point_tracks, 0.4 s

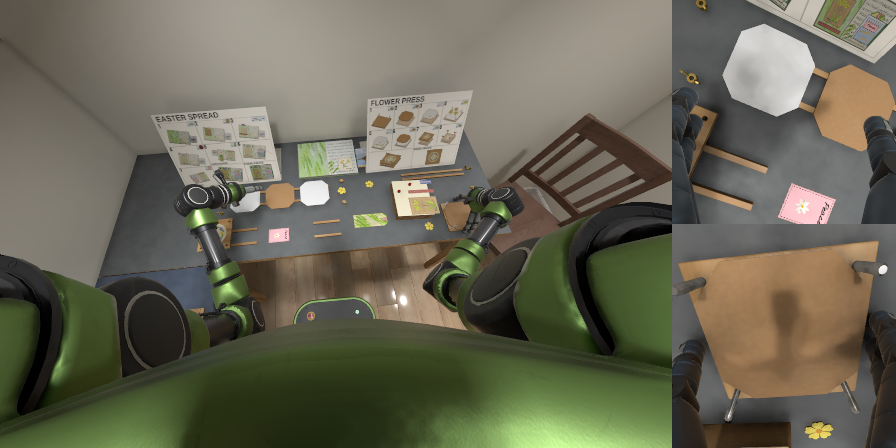R 521 -41 929, 0 41 91, 11 91 -41, 126, tips 0 -75 146, 12 74 147, -12 74 147. L -353 -103 835, -13 -6 99, 91 -41 10, 126, tips 0 75 145, 12 -74 147, -12 -74 147. Base. Camera 851, 0 -41 -91
0: (477.4, 198.5, 0.819)
1: (454.9, 198.0, 0.958)
2: (466.8, 229.4, 0.899)
3: (0.000, -0.075, 0.146)
4: (0.012, 0.074, 0.147)
5: (-0.012, 0.074, 0.147)
10: (229.6, 192.9, 0.716)
11: (258.9, 187.7, 0.842)
12: (221.7, 203.2, 0.828)
13: (0.000, 0.075, 0.145)
14: (0.012, -0.074, 0.147)
15: (-0.012, -0.074, 0.147)
base: (0.000, 0.000, 0.000)

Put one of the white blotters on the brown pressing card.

0: (484.5, 191.2, 0.774)
1: (459.8, 191.6, 0.913)
2: (472.9, 224.3, 0.854)
5: (-0.012, 0.073, 0.147)
